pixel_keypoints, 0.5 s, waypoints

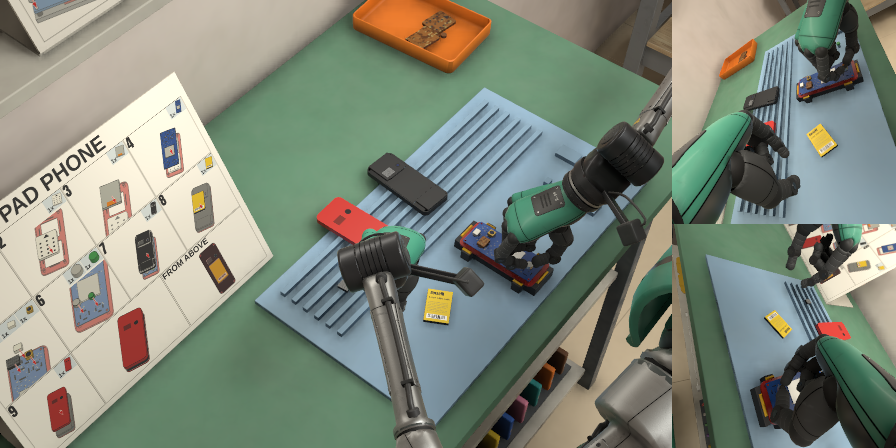R 256 57 1420, 1 63 78, -100 7 -5, 0, tips 18 35 106, 19 55 108, 7 44 66, -10 41 59, -22 41 54. L 85 87 1333, 1 63 78, -26 75 -60, 13, tips 15 -27 124, 15 -67 125, 6 -44 75, -10 -40 66, -21 -39 60. Base. Camera 1180, -1 -63 -78

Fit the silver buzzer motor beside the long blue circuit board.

R699487507695569506677572506t500504498i500497498m500501499r500502498l500500499 L569513500t500500500i499500500m500500500r500500500l500500500 B500500500
